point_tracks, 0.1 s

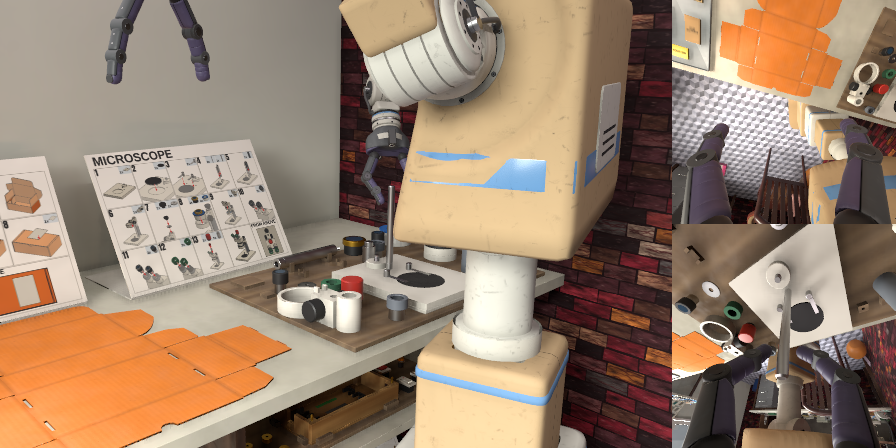R 113 -54 1346, 4 97 -24, 98 0 20, 28, tips 0 -22 146, 0 22 147. L -207 -182 784, -1 97 24, 47 -20 86, 126, tips 0 75 146, 0 -74 147. Base. Camera 452, 1 -97 -24
0: (386.5, 141.4, 1.375)
1: (378.9, 196.6, 1.341)
2: (401.6, 196.9, 1.351)
3: (0.000, -0.022, 0.146)
4: (0.000, 0.022, 0.147)
10: (155.1, -38.2, 0.756)
11: (200.7, 69.2, 0.847)
12: (113.9, 69.9, 0.722)
13: (0.000, 0.075, 0.146)
14: (0.000, -0.074, 0.147)
base: (0.000, 0.000, 0.000)

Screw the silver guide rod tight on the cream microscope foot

0: (387.5, 137.3, 1.365)
1: (380.0, 193.4, 1.334)
2: (401.1, 194.7, 1.354)
3: (0.000, -0.023, 0.146)
4: (0.000, 0.023, 0.147)
10: (155.3, -38.4, 0.756)
11: (200.9, 69.0, 0.847)
12: (114.1, 69.8, 0.722)
